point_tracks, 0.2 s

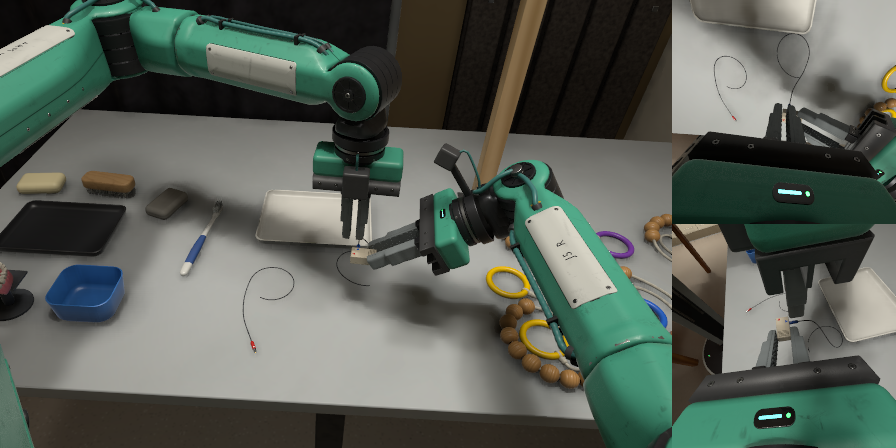R 59 40 692, -84 34 42, 13 -62 78, 19. L 25 6 699, -4 81 59, 99 10 -7, 7. Camera 572, 4 -78 -63
0: (459.5, 222.5, 0.641)
1: (376.3, 261.9, 0.676)
2: (378.3, 243.0, 0.707)
10: (358.3, 151.0, 0.628)
11: (362.4, 228.6, 0.698)
12: (342.9, 226.6, 0.700)

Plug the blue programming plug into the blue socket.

0: (447.6, 213.8, 0.657)
1: (367.7, 246.5, 0.703)
2: (369.4, 237.4, 0.718)
10: (328.6, 132.3, 0.617)
11: (336.4, 213.0, 0.687)
12: (315.7, 211.0, 0.689)
